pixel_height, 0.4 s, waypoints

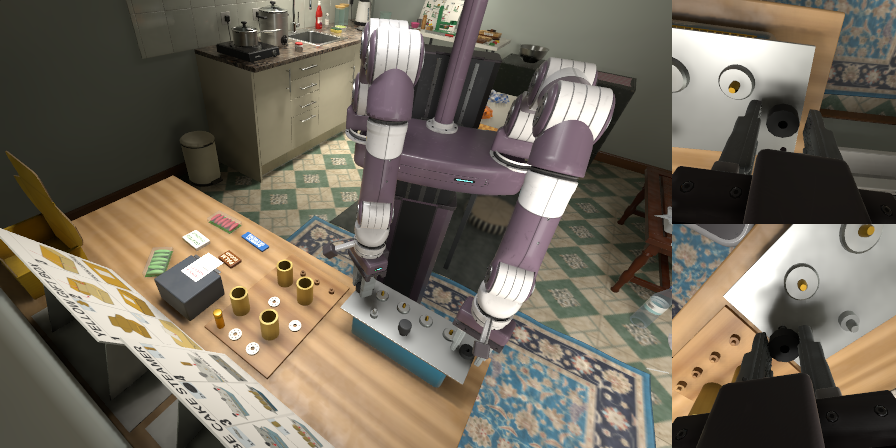R 103 634 533, 0 100 -1, 40 -1 -92, 28. L 317 644 381, 0 100 0, 77 0 -63, 42. Base. Camera 746, 4 64 77, 100 -6 0

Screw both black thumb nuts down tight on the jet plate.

R361284114500501500491 L466349101 B500500500
